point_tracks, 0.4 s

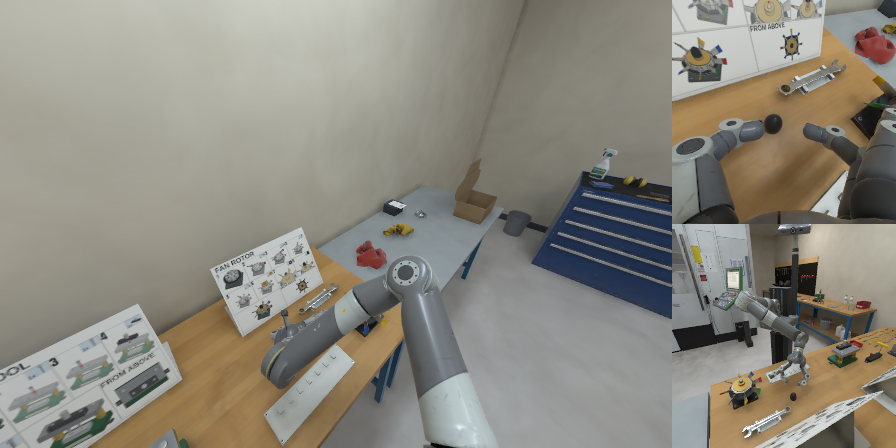R -144 386 865, -2 9 100, 98 -21 4, 47, tips 0 -36 158, 30 124 157, 0 34 160, -30 124 157. Base. Camera 870, 0 -84 -54
0: (291.5, 338.1, 0.745)
1: (288.2, 327.0, 0.864)
2: (305.7, 322.9, 0.866)
3: (0.000, -0.036, 0.158)
4: (0.030, 0.124, 0.157)
5: (0.000, 0.034, 0.160)
6: (-0.030, 0.124, 0.157)
base: (0.000, 0.000, 0.000)

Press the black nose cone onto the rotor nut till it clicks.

0: (290.2, 341.9, 0.749)
1: (285.5, 330.2, 0.866)
2: (303.1, 325.3, 0.871)
3: (0.000, -0.037, 0.158)
6: (-0.030, 0.124, 0.158)
